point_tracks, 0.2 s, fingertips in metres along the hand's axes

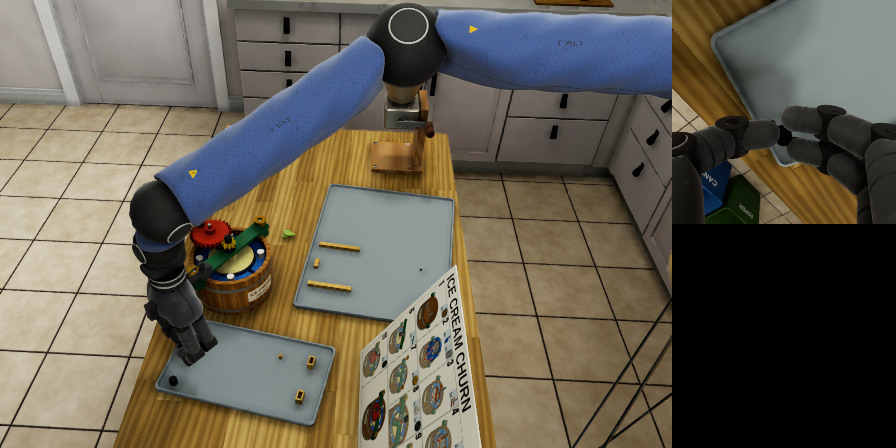R -278 225 1077, -2 75 67, 75 45 -49, 3, tips 0 -15 159, 15 7 158, -15 14 161. Base. Camera 947, 1 -74 -67
0: (173.3, 302.4, 0.997)
1: (180.2, 341.5, 1.082)
2: (188.0, 348.5, 1.071)
3 thumb: (0.000, -0.015, 0.159)
4 index: (0.015, 0.007, 0.158)
5 middle: (-0.015, 0.014, 0.161)
base: (0.000, 0.000, 0.000)

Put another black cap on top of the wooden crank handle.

0: (163.1, 266.7, 1.004)
1: (172.5, 308.0, 1.091)
2: (177.0, 315.0, 1.079)
3 thumb: (0.000, -0.010, 0.156)
5 middle: (-0.015, 0.006, 0.158)
